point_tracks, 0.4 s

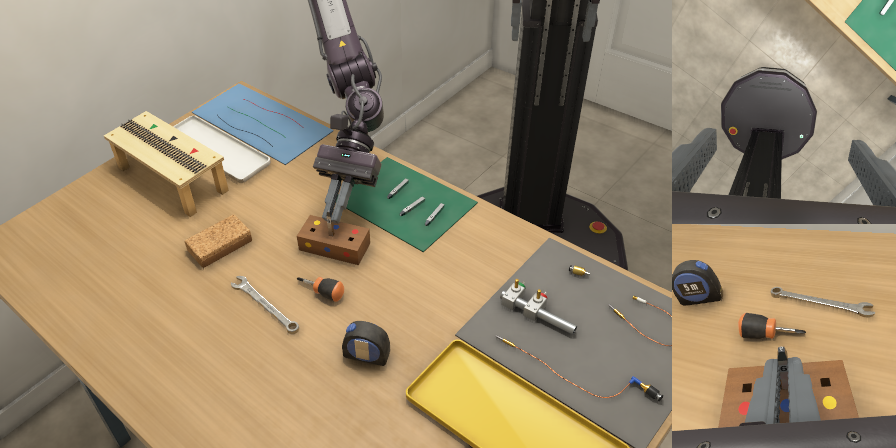R -7 -16 1294, -29 93 -21, -92 -21 33, 7. L 378 -337 1272, 9 72 69, -98 -5 18, 110. Camera 1755, -8 -72 -69
0: (350.4, 152.6, 1.319)
1: (338.1, 215.4, 1.289)
2: (324.4, 212.3, 1.298)
10: (558.5, -34.0, 1.189)
11: (511.9, 31.6, 1.283)
12: (588.3, 31.9, 1.260)

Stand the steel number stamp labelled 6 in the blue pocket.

0: (351.1, 158.9, 1.329)
1: (337.2, 220.9, 1.301)
2: (327.0, 218.6, 1.308)
10: (558.4, -34.1, 1.189)
11: (511.8, 31.5, 1.283)
12: (588.2, 31.9, 1.260)
